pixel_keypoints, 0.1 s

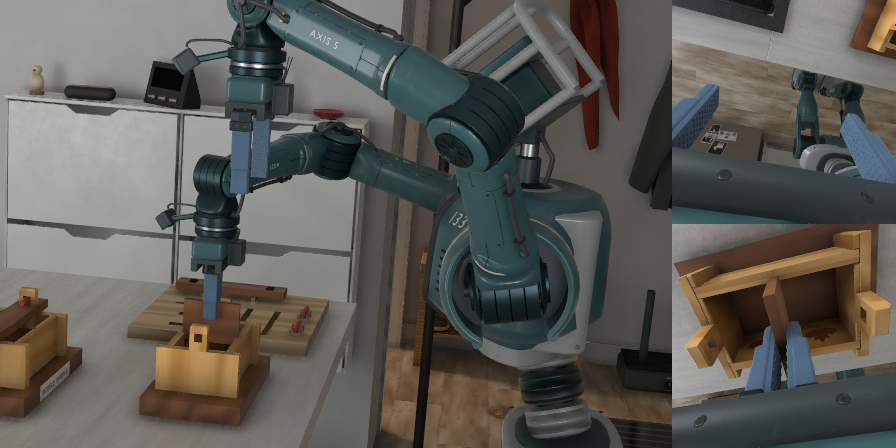R -190 132 1716, -7 97 21, 12 -20 97, 7. L -104 -59 1354, -7 98 21, 12 -20 97, 110. Base. Camera 1545, 7 -98 -21

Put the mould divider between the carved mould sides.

R379532502374647504377641500 B500500500
